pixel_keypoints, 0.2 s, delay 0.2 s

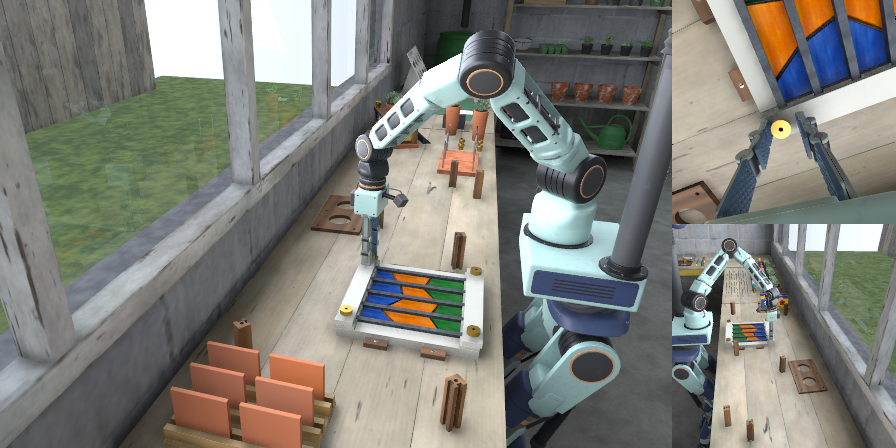R 86 74 1332, -1 91 42, -37 39 -85, 37. Base. Camera 708, 1 -90 -43

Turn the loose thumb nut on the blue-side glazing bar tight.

R534478500527535499539548502 B500500500
